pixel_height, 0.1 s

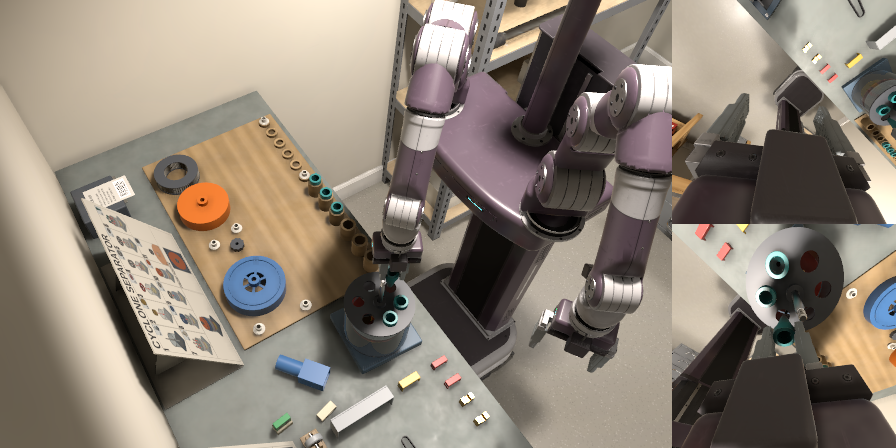R 133 1094 630, 0 100 0, -100 0 -3, 30. L 416 992 414, 0 100 -1, -90 0 44, 94. Base. Camera 1313, 1 82 57, 100 -1 0

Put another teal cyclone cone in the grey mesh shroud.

R391272212500500500470 L563350320 B500500500
